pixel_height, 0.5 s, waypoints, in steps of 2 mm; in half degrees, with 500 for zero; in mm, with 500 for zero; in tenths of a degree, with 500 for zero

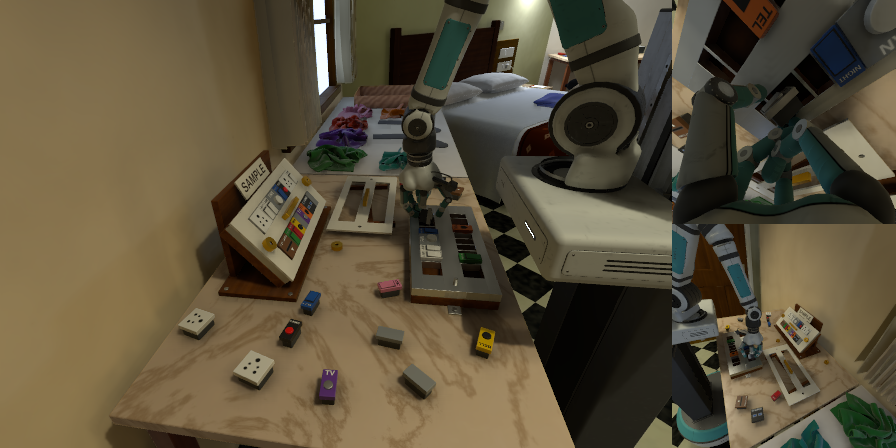R 207 453 817, 12 99 11, -94 8 34, 33, tips 0 -45 146, -20 7 91, 8 12 147, -8 11 147, 14 4 117. Base. Camera 1294, -2 51 86, 100 5 0

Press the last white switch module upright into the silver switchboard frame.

R420210420500500500492t500512502i500499502m500500500r500500500l503502495
